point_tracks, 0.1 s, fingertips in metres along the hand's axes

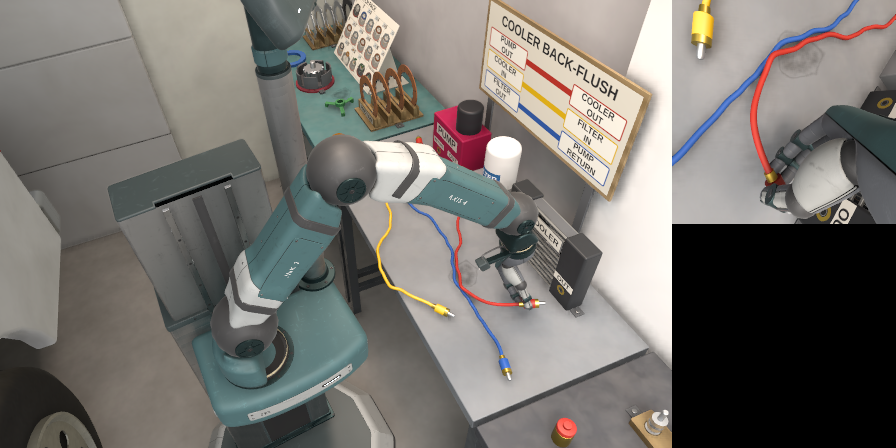R 380 155 1038, 41 90 16, -3 -16 99, 13, tips 15 31 125, 21 58 125, 4 59 126. Base. Camera 1696, -10 -70 -71
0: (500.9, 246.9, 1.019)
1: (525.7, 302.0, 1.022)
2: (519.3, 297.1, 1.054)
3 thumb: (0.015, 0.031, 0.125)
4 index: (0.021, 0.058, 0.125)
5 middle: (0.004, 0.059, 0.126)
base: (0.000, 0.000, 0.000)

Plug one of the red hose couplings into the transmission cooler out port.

0: (500.2, 247.2, 1.022)
1: (526.5, 299.5, 1.033)
2: (521.1, 297.1, 1.052)
3 thumb: (0.014, 0.037, 0.124)
4 index: (0.021, 0.056, 0.124)
5 middle: (0.005, 0.055, 0.125)
